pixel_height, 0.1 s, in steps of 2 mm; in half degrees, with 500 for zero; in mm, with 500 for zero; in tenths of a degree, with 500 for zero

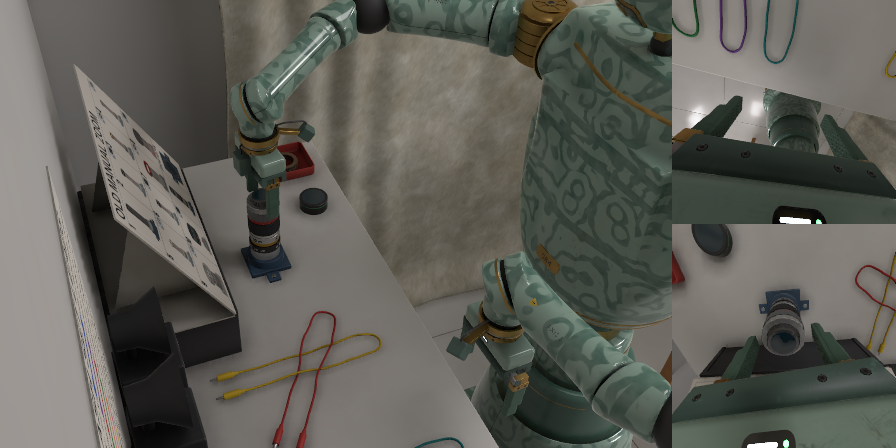R -115 911 1049, 0 100 0, 50 0 -87, 74. L 251 956 692, 0 100 0, -40 0 92, 110. Base. Camera 1874, 1 68 73, 100 -2 0

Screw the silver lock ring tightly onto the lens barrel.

R261197482500447500500 L487376459 B500500500
